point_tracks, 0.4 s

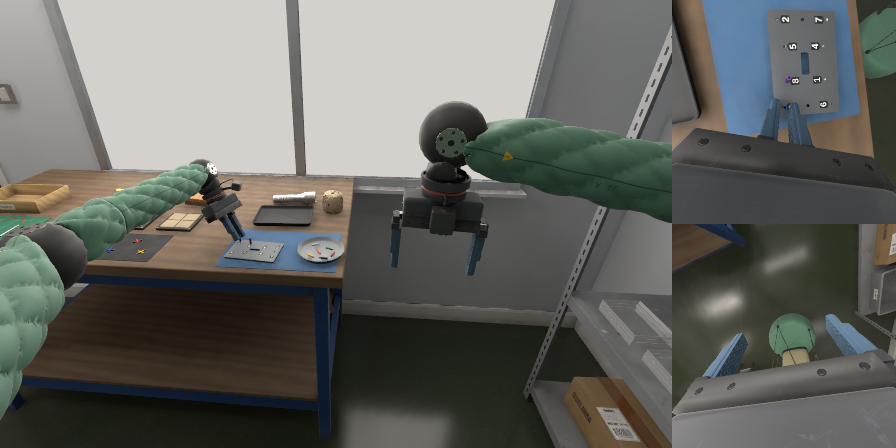R 158 63 559, 0 88 47, 98 9 -17, 110. L -300 34 1041, 45 87 22, -44 42 -79, 13. Camera 551, 0 -88 -47
0: (441.7, 194.3, 0.503)
1: (391.3, 257.3, 0.570)
2: (472.4, 265.6, 0.548)
10: (216.9, 199.6, 1.015)
11: (233.7, 236.5, 1.028)
12: (241.0, 231.7, 1.054)

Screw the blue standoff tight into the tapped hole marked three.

0: (440.7, 194.2, 0.501)
1: (390.4, 257.3, 0.569)
2: (471.8, 265.6, 0.547)
10: (210.3, 206.3, 0.974)
11: (237.1, 237.1, 1.024)
12: (236.7, 231.8, 1.052)
